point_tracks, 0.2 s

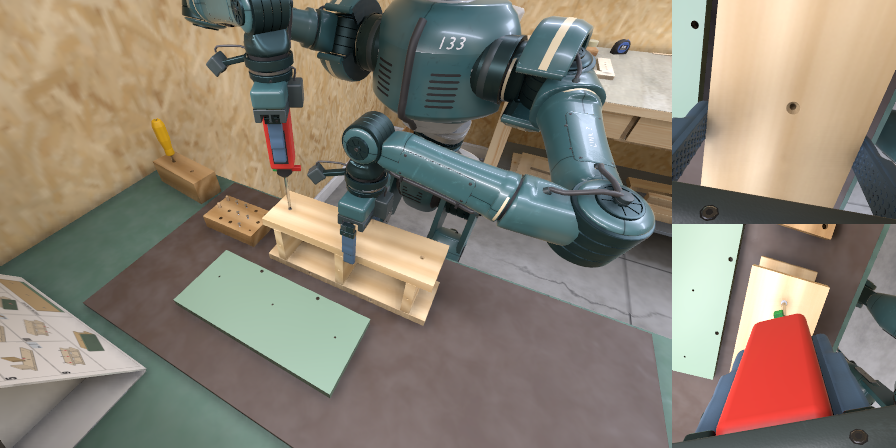R -95 -135 567, 1 71 70, 0 -70 71, 42. L 50 25 613, 2 72 70, 48 -62 62, 100. Base. Camera 1429, -2 -72 -70
0: (270.5, 75.2, 0.483)
1: (278.4, 155.8, 0.545)
2: (282.6, 137.0, 0.589)
10: (364.7, 185.8, 0.529)
11: (374.4, 217.1, 0.650)
12: (347.2, 257.9, 0.576)
base: (0.000, 0.000, 0.000)

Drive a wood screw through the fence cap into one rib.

0: (269.8, 84.9, 0.492)
1: (278.3, 161.3, 0.558)
2: (282.2, 145.3, 0.595)
10: (364.3, 187.2, 0.529)
11: (373.1, 220.0, 0.646)
12: (348.9, 256.3, 0.581)
